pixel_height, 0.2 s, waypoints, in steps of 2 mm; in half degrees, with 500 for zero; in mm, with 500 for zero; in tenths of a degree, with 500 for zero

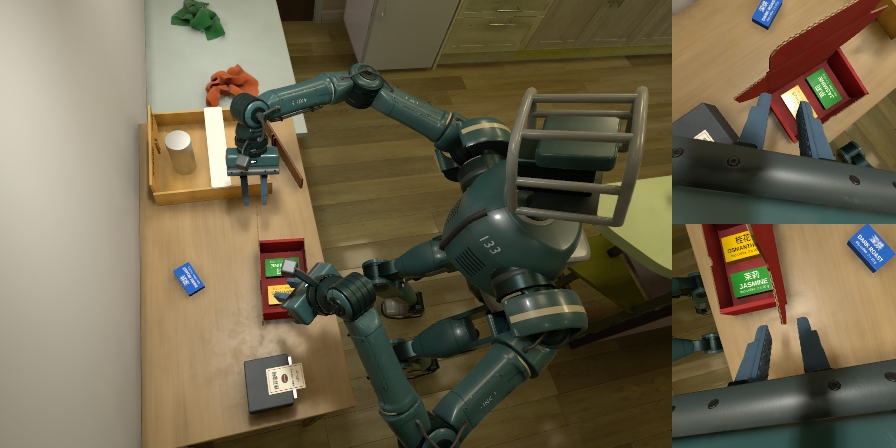R -72 839 514, 7 88 -46, -99 0 -14, 28. L 12 802 285, -48 82 31, 59 3 81, 28. Base. Camera 1817, 12 87 48, 99 -14 0

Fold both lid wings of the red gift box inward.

R254199489500501500500 L278303508500526498500
